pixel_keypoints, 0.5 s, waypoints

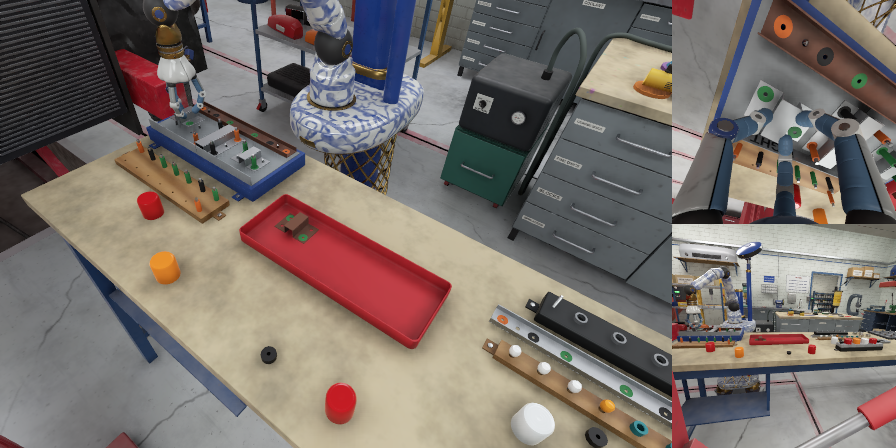R -414 -316 1061, -5 70 71, 80 46 -40, 30, tips 0 -23 149, 19 13 146, -19 13 146. Base. Camera 611, 5 -70 -71

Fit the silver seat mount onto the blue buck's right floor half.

R340268503346327501355335507t500518493i497489497m503489497 B500500500
